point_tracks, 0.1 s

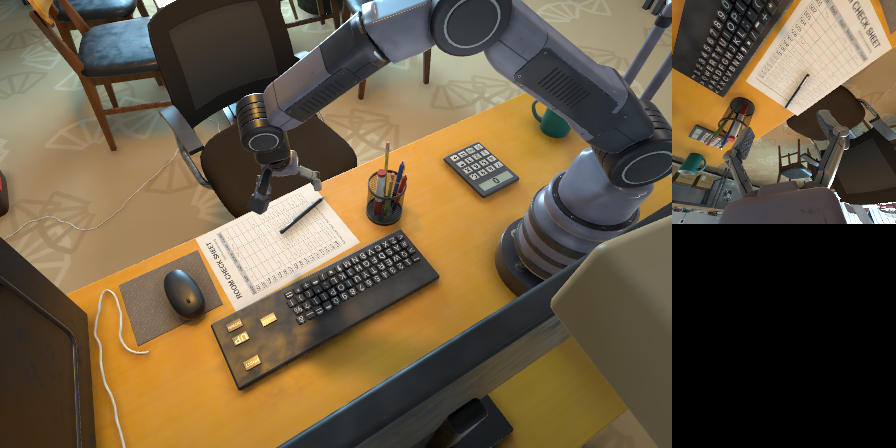R -77 -64 761, 12 35 93, -99 5 11, 78. Camera 781, -1 -59 -80
0: (274.1, 152.5, 0.649)
1: (318.7, 184.8, 0.755)
2: (264.3, 188.1, 0.766)

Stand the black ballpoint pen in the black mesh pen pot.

0: (266.2, 162.3, 0.686)
1: (300.9, 193.0, 0.793)
2: (271.0, 190.7, 0.804)
